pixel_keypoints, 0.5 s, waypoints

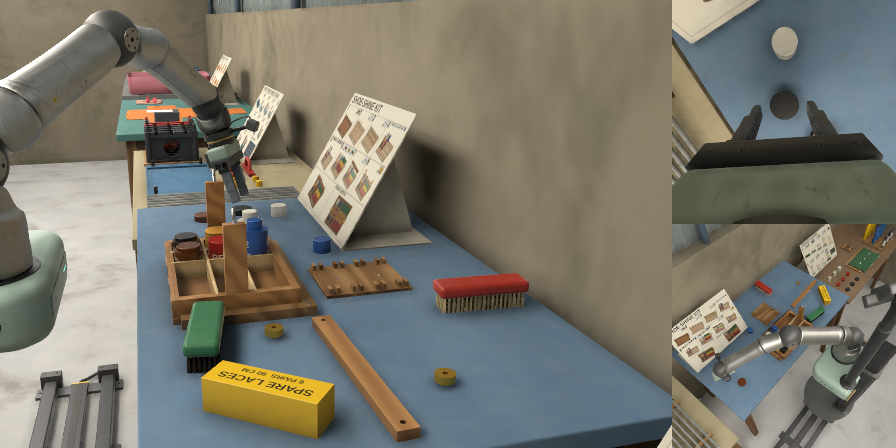R -227 -71 1637, 29 93 24, -13 28 -95, 65. Base. Camera 441, 0 -96 -28

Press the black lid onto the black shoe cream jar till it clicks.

R386392503408457503398471503 B500500500
